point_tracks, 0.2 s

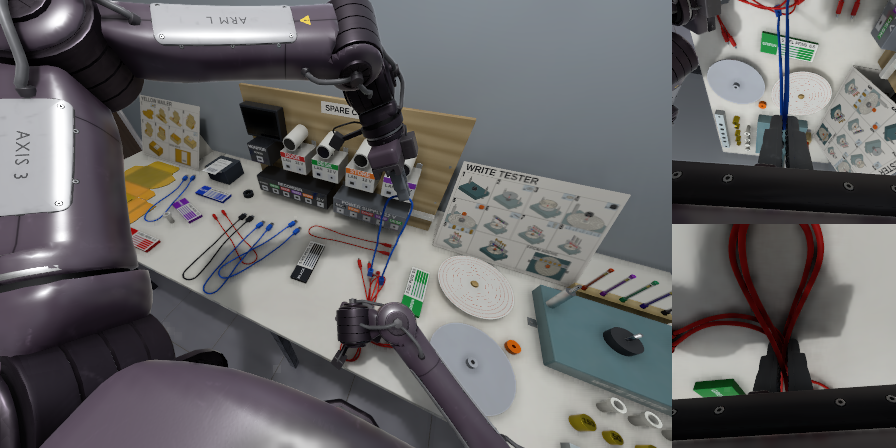R 79 263 626, 21 34 92, -88 -34 33, 6. L 137 -63 461, 42 73 55, 33 -68 65, 3. Base. Head 24 46. Camera 653, 0 -69 -72
0: (358.7, 320.6, 0.516)
1: (368.1, 320.5, 0.622)
2: (359.3, 316.0, 0.631)
10: (385.0, 136.7, 0.395)
11: (403.3, 188.6, 0.468)
12: (401.7, 195.4, 0.453)
base: (0.000, 0.000, 0.000)
head: (0.417, 0.804)

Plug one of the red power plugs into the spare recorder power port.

0: (358.8, 320.7, 0.516)
1: (368.2, 320.5, 0.622)
2: (359.4, 316.0, 0.631)
10: (385.0, 136.7, 0.395)
11: (403.2, 189.0, 0.467)
12: (401.8, 194.9, 0.454)
